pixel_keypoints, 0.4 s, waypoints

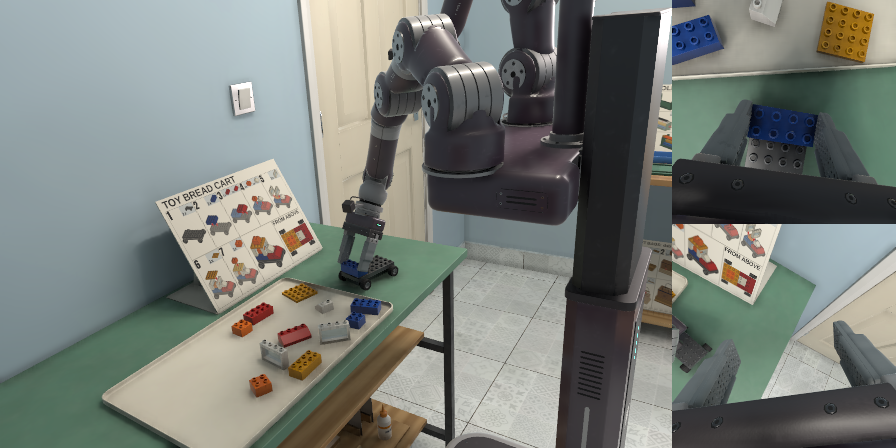R 141 -297 1409, -57 64 52, -2 -64 76, 94. L 43 96 1305, -27 96 3, -66 -21 72, 62. Base. Camera 611, -9 -93 -35

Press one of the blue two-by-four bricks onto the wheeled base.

R580281500553349500549319500 L529489501506553498526564504 B500500500
